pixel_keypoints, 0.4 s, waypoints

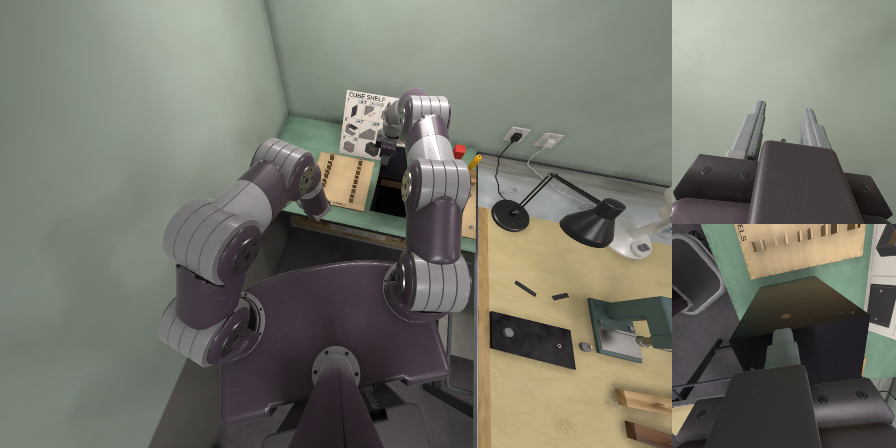R 185 -241 947, 1 41 91, 24 -89 40, 0. L -202 -199 760, -67 -68 31, 0 41 91, 42. Base. Camera 1851, 0 -42 -91

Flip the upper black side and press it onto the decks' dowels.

R555369494548406494548400494 L459437507437409506432390507 B500500500
